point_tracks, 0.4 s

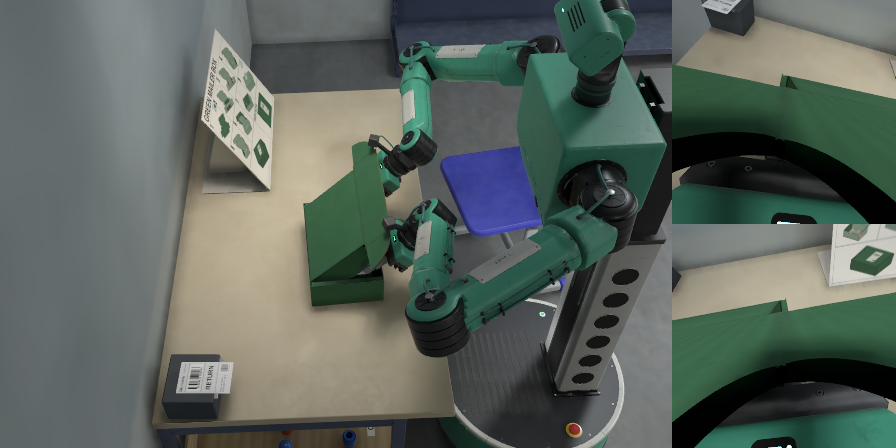R 54 -77 1872, -71 52 47, -9 -73 68, 3. L 75 99 1710, -70 53 47, -11 -74 66, 3. Base. Camera 1441, -3 -68 -74
0: (390.7, 166.7, 1.815)
1: (356.4, 196.1, 1.864)
2: (355.4, 189.8, 1.879)
10: (405.2, 238.8, 1.653)
11: (366.2, 261.6, 1.717)
12: (367.5, 269.2, 1.702)
base: (0.000, 0.000, 0.000)

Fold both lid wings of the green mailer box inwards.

0: (389.9, 167.1, 1.816)
1: (356.5, 196.8, 1.867)
2: (355.6, 191.3, 1.881)
10: (404.0, 238.2, 1.653)
11: (366.0, 262.2, 1.718)
12: (367.1, 268.7, 1.705)
